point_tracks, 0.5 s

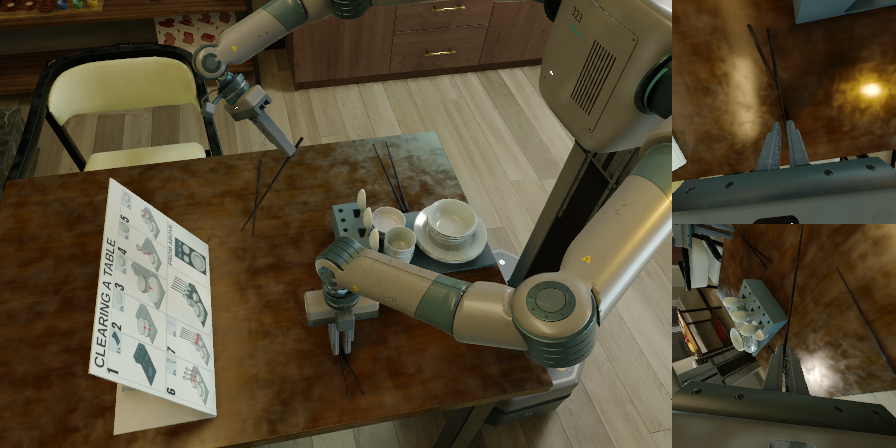R -113 -174 1249, 61 67 43, -55 -4 84, 5. L 10 246 1070, 0 70 71, 99 -12 12, 12. Base. Camera 1039, 2 -64 -77
0: (252.5, 110.2, 1.197)
1: (289.5, 148.5, 1.238)
2: (284.4, 149.3, 1.259)
10: (340.3, 310.4, 0.984)
11: (347.7, 343.9, 1.072)
12: (332.0, 346.3, 1.068)
base: (0.000, 0.000, 0.000)

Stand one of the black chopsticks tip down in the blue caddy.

0: (261.2, 109.5, 1.175)
1: (300.6, 147.9, 1.186)
2: (300.0, 148.2, 1.206)
10: (340.3, 310.3, 0.984)
11: (347.7, 343.8, 1.072)
12: (331.9, 346.1, 1.068)
